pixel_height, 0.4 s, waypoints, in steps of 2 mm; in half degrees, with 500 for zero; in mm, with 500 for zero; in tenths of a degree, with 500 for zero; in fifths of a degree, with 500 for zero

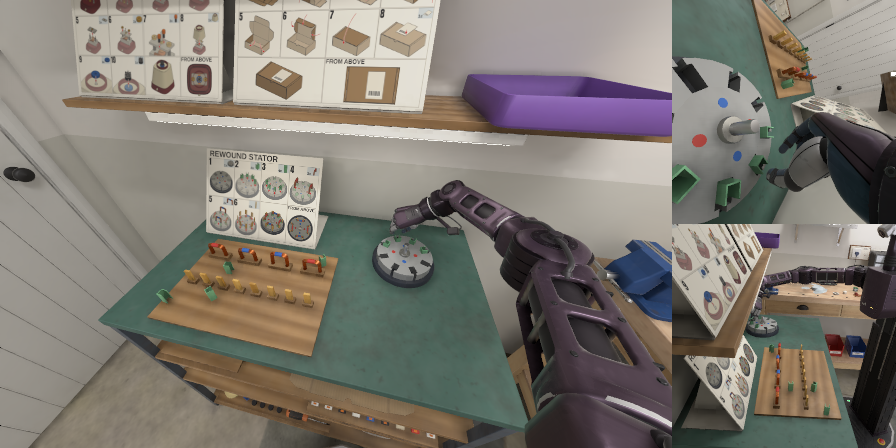R 196 469 533, -7 90 44, -99 0 -15, 14, tips 13 20 105, 13 57 105, 5 36 58, -8 34 51, -18 34 46. Base. Head -7 39. Camera 1416, 0 64 77, 100 0 0

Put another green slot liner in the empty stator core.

R362245485483457494499t500501500i499501500m500500505r500499504l500499504 B500500500 E501501
